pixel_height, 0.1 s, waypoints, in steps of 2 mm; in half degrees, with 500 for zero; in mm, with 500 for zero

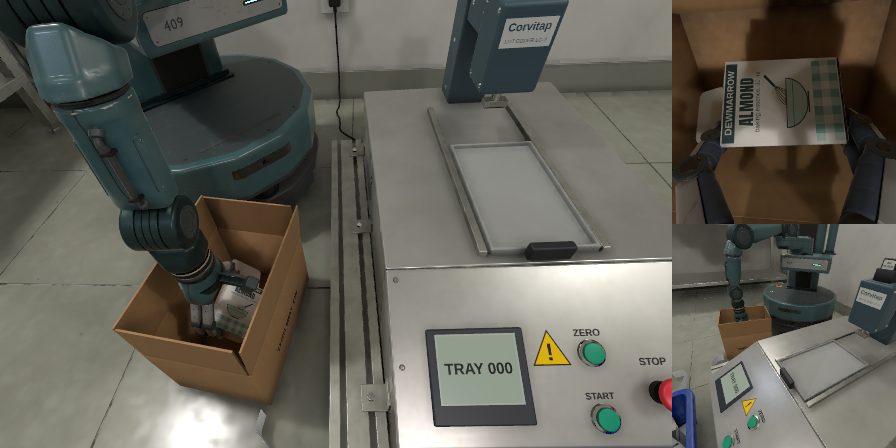R -218 511 288, 1 100 8, -20 8 -98, 89, tips 0 -53 123, 10 50 123, -10 50 124. Camera 614, -4 74 67, 100 5 0

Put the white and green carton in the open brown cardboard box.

R230313033501500500485t500509501i500491501m500493501
